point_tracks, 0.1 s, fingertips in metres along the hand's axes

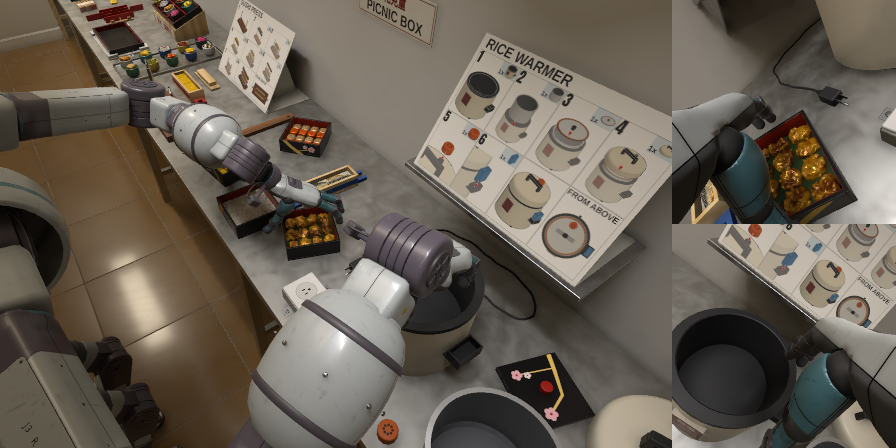R 162 124 763, 0 69 72, 76 -47 45, 119, tips 21 -14 152, 30 130 154, 6 130 155. L -83 6 1176, 1 69 72, -98 16 -15, 119, tips 21 37 137, 30 -151 138, 6 -153 139. Base. Camera 911, 0 -69 -72
0: (441.8, 249.8, 0.677)
1: (401.6, 318.6, 0.732)
2: (455.7, 274.3, 0.795)
3 thumb: (0.021, -0.014, 0.152)
4 index: (0.030, 0.130, 0.154)
5 middle: (0.006, 0.130, 0.155)
10: (300.5, 191.3, 1.089)
11: (277.0, 229.5, 1.166)
12: (329.1, 220.9, 1.186)
13 thumb: (0.021, 0.037, 0.137)
14 index: (0.030, -0.151, 0.138)
15 middle: (0.006, -0.153, 0.139)
base: (0.000, 0.000, 0.000)

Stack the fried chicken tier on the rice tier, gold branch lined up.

0: (441.7, 249.7, 0.677)
1: (401.6, 318.6, 0.732)
2: (455.7, 274.3, 0.795)
10: (302.4, 186.4, 1.085)
11: (278.7, 225.1, 1.161)
12: (330.9, 216.5, 1.182)
14 index: (0.030, -0.153, 0.137)
